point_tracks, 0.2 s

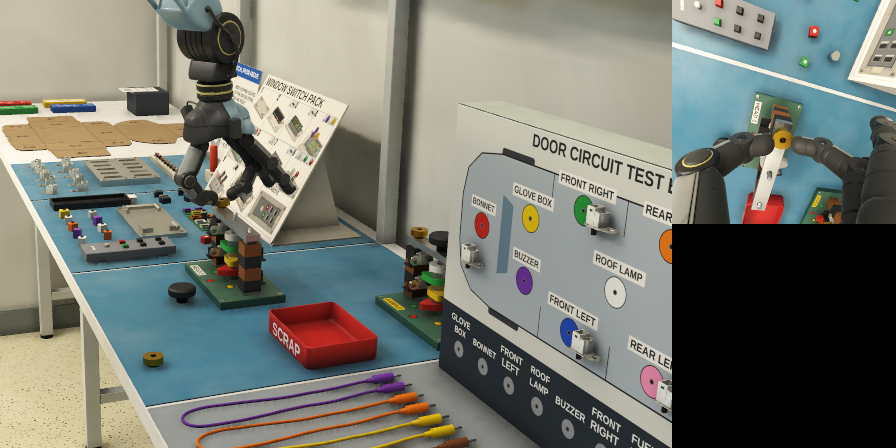R -192 -40 1643, 3 94 34, 79 -23 56, 19, tips 0 -24 158, 30 114 166, 0 18 159, -30 115 165. Base. Camera 564, 4 -96 -28
0: (217.0, 130.6, 1.602)
1: (212.4, 201.7, 1.632)
2: (232.0, 196.8, 1.654)
3: (0.000, -0.024, 0.158)
4: (0.030, 0.114, 0.166)
5: (0.000, 0.018, 0.159)
6: (-0.030, 0.115, 0.165)
base: (0.000, 0.000, 0.000)

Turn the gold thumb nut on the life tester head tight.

0: (215.8, 130.0, 1.607)
1: (215.5, 200.0, 1.641)
2: (229.3, 198.1, 1.647)
3: (0.000, -0.018, 0.156)
4: (0.030, 0.111, 0.168)
5: (0.000, 0.011, 0.156)
6: (-0.030, 0.111, 0.167)
